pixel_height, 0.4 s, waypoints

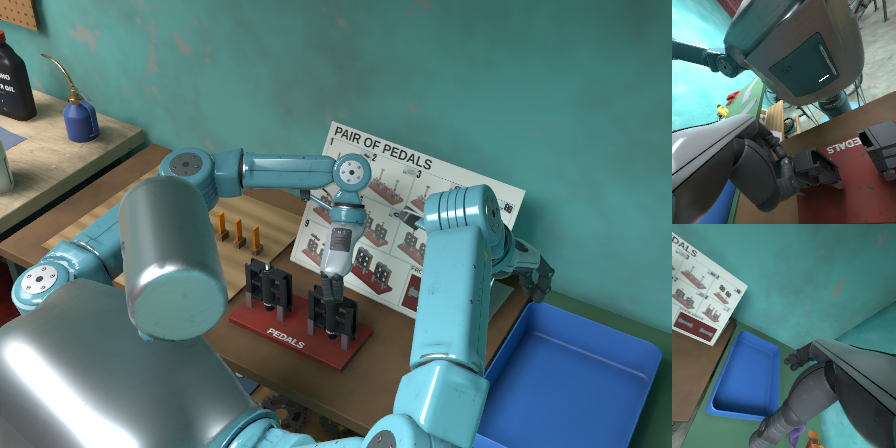R 220 706 756, 0 100 0, 83 0 56, 96, tips 15 -12 123, 21 106 124, 4 106 125. L 7 952 1041, 0 100 0, 15 0 99, 1, tips 18 -34 106, 18 -58 108, 6 -43 73. Base. Camera 1067, 1 60 80, 100 -1 0

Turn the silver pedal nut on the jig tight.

R499306361500498500500t500500500 L332296115501568500499t502480487i505521486m500500496 B500501500
